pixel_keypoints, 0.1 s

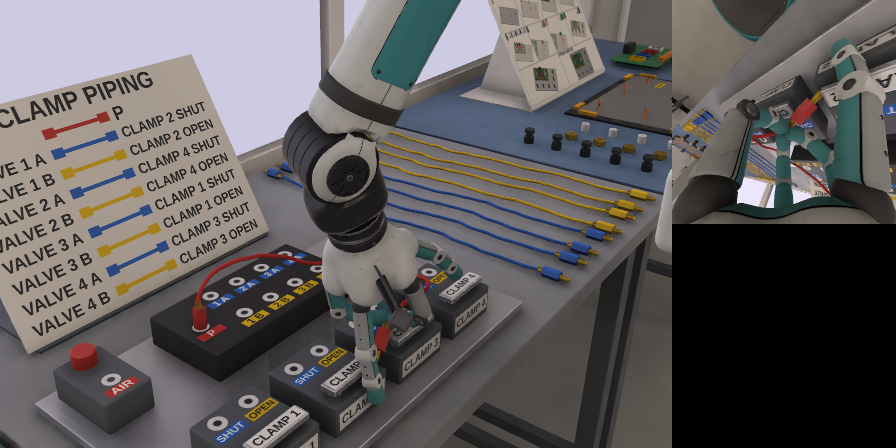R 63 108 856, 27 68 68, -78 -26 57, 0, tips 0 -6 133, 86 -34 146, 5 7 133, -6 7 134, -88 -29 145. Base. Camera 558, -1 -89 -45

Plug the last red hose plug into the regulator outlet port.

R525533489558644490544634490t500510491i504506500m494492493r508491492l500500500 B500500500
